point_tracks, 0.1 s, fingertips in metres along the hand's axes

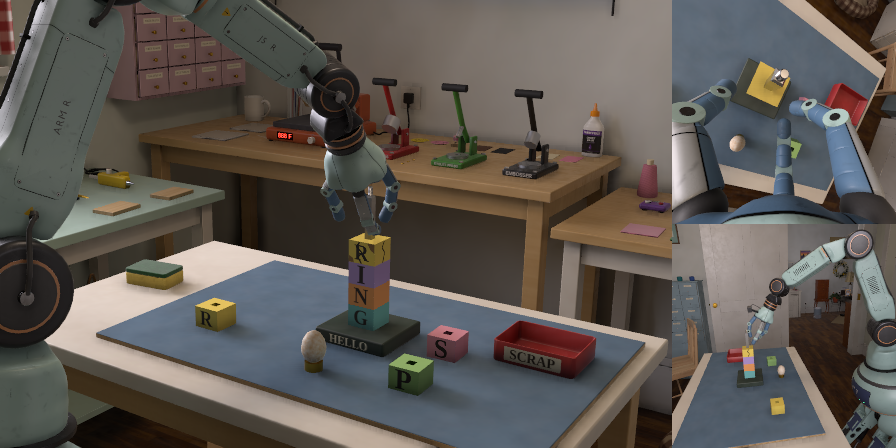R 58 -7 1400, 29 73 62, 82 15 -55, 49, tips 0 -66 147, 14 8 147, -13 8 147. Base. Camera 586, 1 -96 -27
0: (351.5, 158.1, 1.325)
1: (354.6, 215.2, 1.419)
2: (392.4, 221.9, 1.381)
3 thumb: (0.000, -0.066, 0.147)
4 index: (0.014, 0.008, 0.147)
5 middle: (-0.013, 0.008, 0.147)
base: (0.000, 0.000, 0.000)

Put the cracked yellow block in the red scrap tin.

0: (356.9, 171.4, 1.340)
1: (358.9, 227.0, 1.435)
2: (396.7, 234.2, 1.397)
4 index: (0.014, 0.009, 0.147)
5 middle: (-0.014, 0.008, 0.147)
